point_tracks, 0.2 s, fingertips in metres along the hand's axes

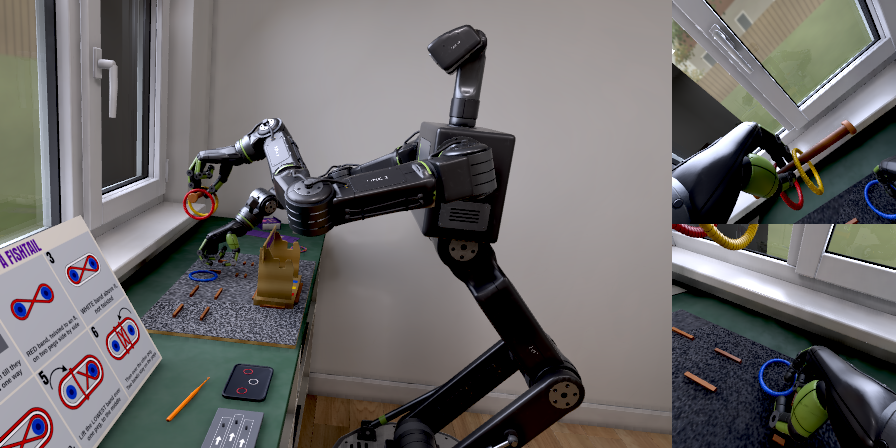R -318 118 1394, -7 98 -19, -99 -8 -7, 11, tips 18 28 107, 18 66 108, 6 43 74, -10 40 66, -21 39 59. L -318 -80 1240, -44 87 22, 89 45 2, 9, tips 15 -34 125, 23 -58 125, 6 -58 125, -10 -43 56, -22 -42 51. Base. Camera 515, 10 -97 -24
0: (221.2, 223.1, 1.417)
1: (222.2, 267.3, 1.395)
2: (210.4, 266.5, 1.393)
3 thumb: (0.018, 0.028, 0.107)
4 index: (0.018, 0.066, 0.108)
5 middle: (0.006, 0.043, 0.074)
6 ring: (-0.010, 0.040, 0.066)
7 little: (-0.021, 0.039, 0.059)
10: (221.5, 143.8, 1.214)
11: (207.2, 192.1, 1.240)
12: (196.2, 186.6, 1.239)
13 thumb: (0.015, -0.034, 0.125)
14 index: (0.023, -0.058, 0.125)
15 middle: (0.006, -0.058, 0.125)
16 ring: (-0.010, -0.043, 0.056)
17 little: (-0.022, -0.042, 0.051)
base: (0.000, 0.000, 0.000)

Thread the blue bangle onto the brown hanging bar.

0: (219.4, 230.0, 1.407)
1: (220.4, 274.7, 1.385)
2: (208.5, 273.8, 1.382)
3 thumb: (0.018, 0.028, 0.106)
4 index: (0.018, 0.065, 0.108)
5 middle: (0.006, 0.044, 0.074)
6 ring: (-0.010, 0.040, 0.065)
7 little: (-0.021, 0.039, 0.060)
10: (221.5, 143.8, 1.213)
11: (205.4, 191.2, 1.240)
12: (197.9, 187.4, 1.239)
13 thumb: (0.015, -0.045, 0.121)
14 index: (0.022, -0.054, 0.123)
15 middle: (0.006, -0.052, 0.122)
16 ring: (-0.010, -0.043, 0.055)
17 little: (-0.021, -0.041, 0.052)
